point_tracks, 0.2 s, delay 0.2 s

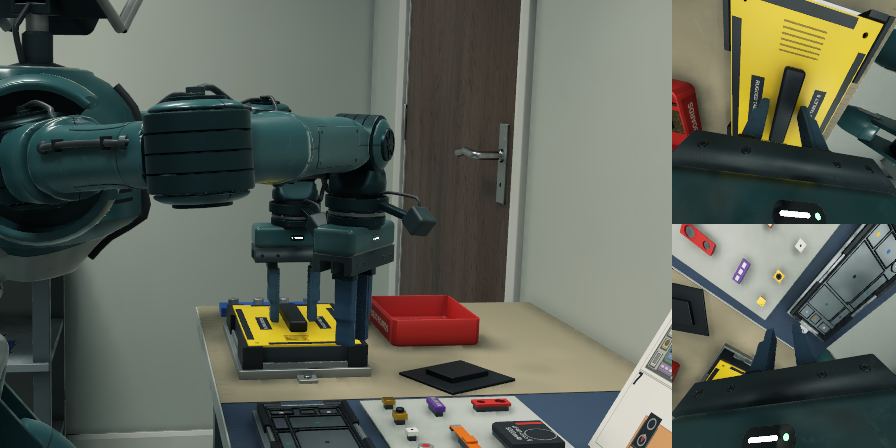R 18 119 1110, -3 99 13, -45 11 -89, 23. L -58 120 1369, -2 99 15, -98 1 -19, 40. Base. Camera 371, 3 -99 -14
0: (355.1, 223.0, 1.094)
1: (359.6, 326.7, 1.129)
2: (342.5, 334.6, 1.091)
10: (293.6, 224.0, 1.351)
11: (270.2, 311.6, 1.363)
12: (313.9, 310.6, 1.374)
base: (0.000, 0.000, 0.000)

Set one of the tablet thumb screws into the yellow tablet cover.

0: (355.1, 223.1, 1.094)
1: (359.6, 326.8, 1.129)
2: (342.5, 334.6, 1.091)
10: (291.0, 203.1, 1.356)
11: (268.7, 291.0, 1.366)
12: (311.1, 288.7, 1.384)
